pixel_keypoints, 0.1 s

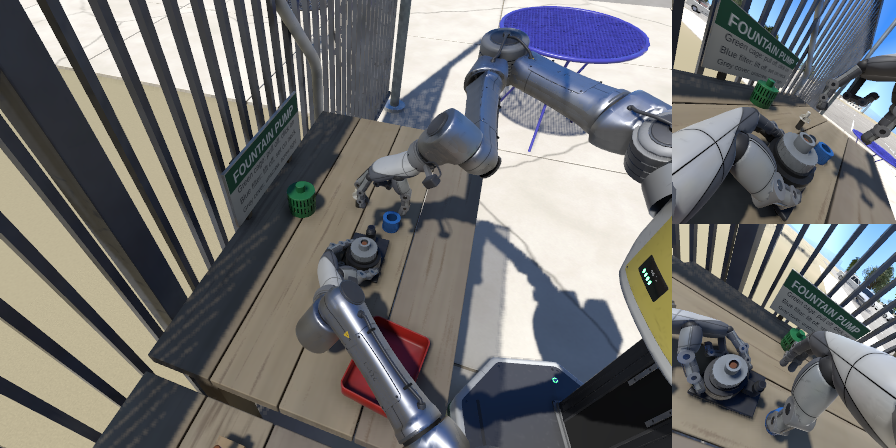R 105 -40 851, 1 68 73, -90 -30 30, 73, tips 11 6 134, 26 96 136, 7 96 135, -11 44 71. L 59 78 871, 72 -15 68, 62 58 -53, 70, tips 12 -8 134, 25 -96 138, 7 -93 135, -11 -47 61. Camera 729, -1 -67 -74

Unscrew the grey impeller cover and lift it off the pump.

R540426469553508458520472487t500500500i500500500m500500500r500500500 L485569507535567510514536501t503461493i500506501m499520497r500500500
